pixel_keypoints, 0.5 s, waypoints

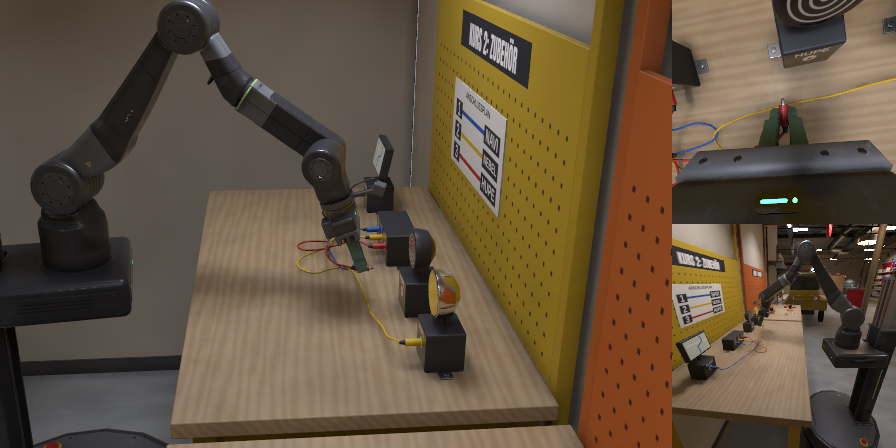R 50 80 1615, 33 88 35, -2 37 -93, 12. Base. Camera 744, 1 -93 -37

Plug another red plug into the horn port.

R524516474543590474544597480
